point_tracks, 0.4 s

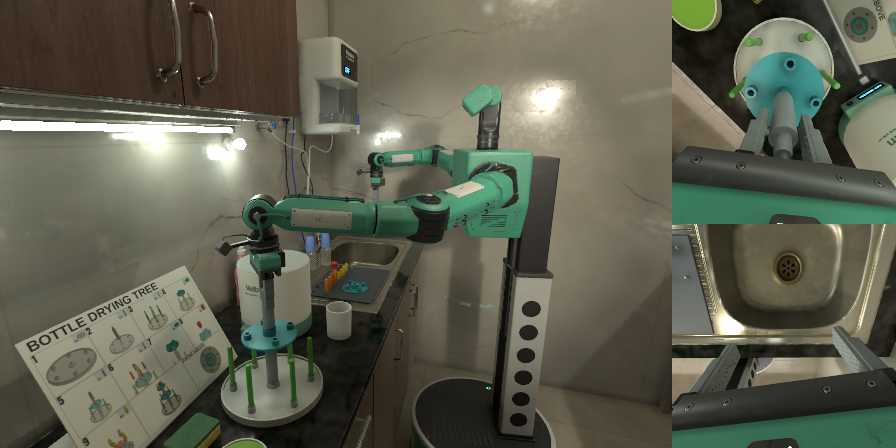R 208 -123 1866, 2 97 23, 17 -23 96, 110. L -161 176 843, 2 97 23, -41 -20 89, 36. Base. Camera 609, -2 -97 -23
0: (375.3, 176.0, 1.839)
1: (374.3, 201.4, 1.804)
2: (375.9, 197.2, 1.928)
10: (262.7, 249.1, 0.815)
11: (263.4, 293.6, 0.868)
12: (269.2, 302.9, 0.818)
base: (0.000, 0.000, 0.000)

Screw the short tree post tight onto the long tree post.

0: (375.4, 176.1, 1.839)
1: (374.3, 201.4, 1.804)
2: (376.0, 197.3, 1.929)
10: (263.1, 249.0, 0.814)
11: (255.8, 296.6, 0.850)
12: (277.3, 299.3, 0.835)
